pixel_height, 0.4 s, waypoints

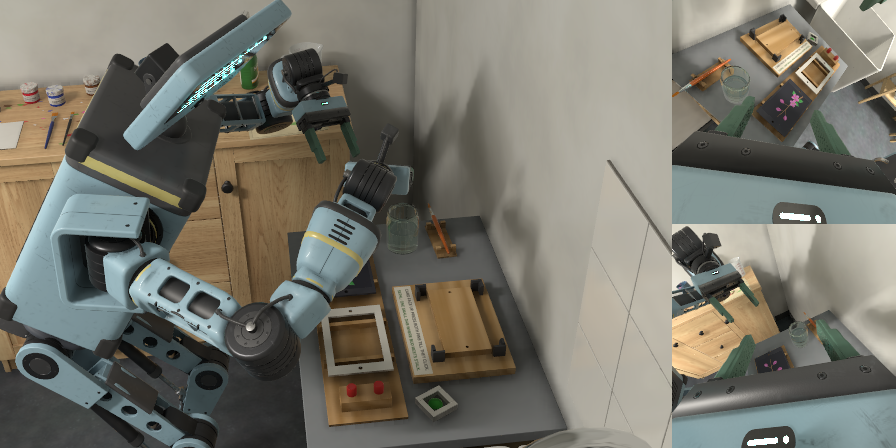R 58 860 1356, 15 43 89, 98 2 -17, 86. L -29 935 1550, 35 63 -70, -79 -20 -58, 79. Base. Camera 1160, -2 58 81, 100 4 0

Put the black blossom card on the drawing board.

R373191259491528509438 L344166198507478504438
